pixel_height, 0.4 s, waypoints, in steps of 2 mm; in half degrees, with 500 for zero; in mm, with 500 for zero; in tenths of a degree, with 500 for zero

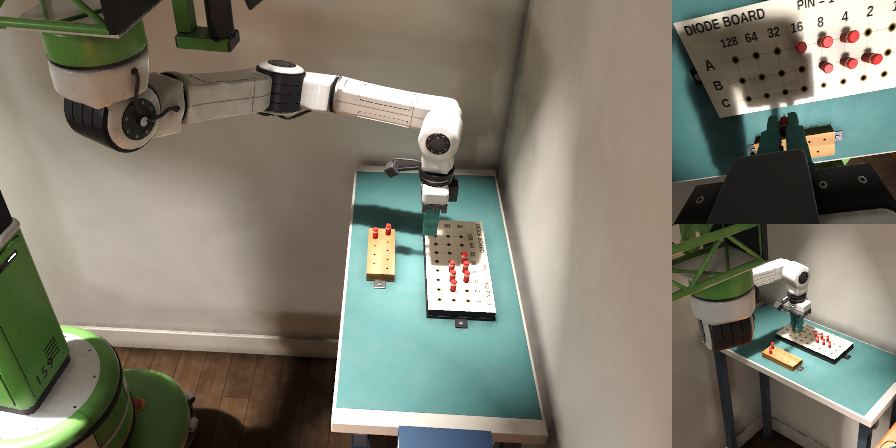R 188 866 1056, -1 100 0, -8 0 -100, 11. Base. Camera 1778, -1 63 78, 100 1 0

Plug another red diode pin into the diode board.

R437236444500500499489 B500500500
